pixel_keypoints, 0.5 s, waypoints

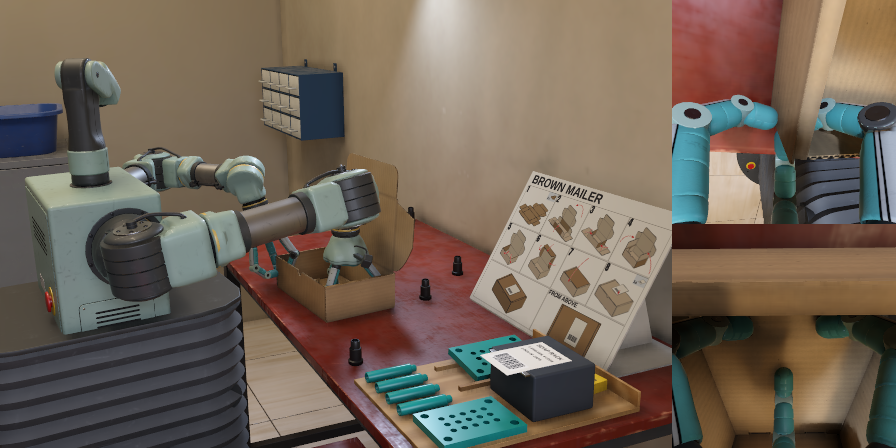R 24 164 1664, 2 96 27, -100 1 5, 56, tips 0 -35 136, 32 18 137, -31 18 137. L -128 119 1772, 30 94 16, 87 -20 -44, 9, tips 0 13 129, 13 -7 132, -9 -4 129. Base. Camera 604, -3 -96 -26

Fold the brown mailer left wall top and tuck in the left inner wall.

R506511500528592499487593500t500501500i504504503m495503503 L427503502448576503441579501t500488492i482511485m514506488 B500500500
